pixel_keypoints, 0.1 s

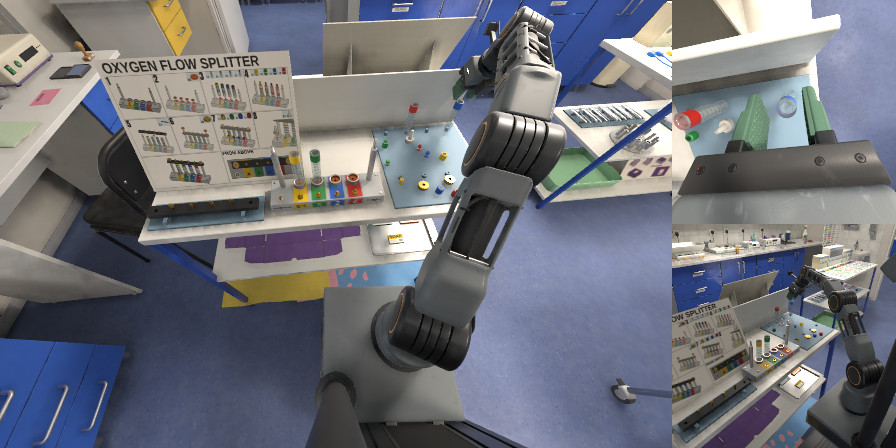R 374 -386 650, -6 2 100, 99 -10 6, 38. Base. Camera 495, 0 -52 -86

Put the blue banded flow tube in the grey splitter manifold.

R657256504 B500500500
